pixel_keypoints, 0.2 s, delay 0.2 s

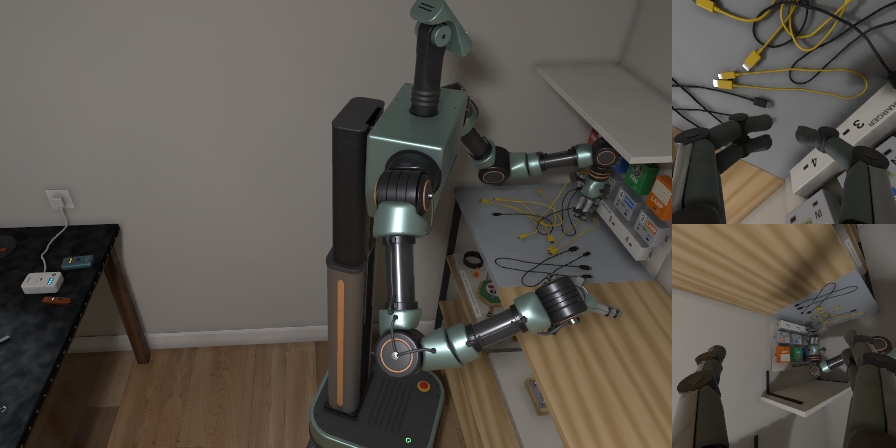R 538 159 1136, 55 9 83, -74 -40 53, 126, tips 0 -75 146, 12 74 147, -12 74 147. L 804 -28 1659, 7 78 62, 77 -44 47, 22, tips 0 20 130, 12 -19 131, -12 -19 130. Base. Camera 1096, 0 -80 -60

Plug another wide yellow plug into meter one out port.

R732604504775627503709579503t500500500i500500500m500500500 L756438504751479504742490502t500500500i500500500m500500500 B499479469
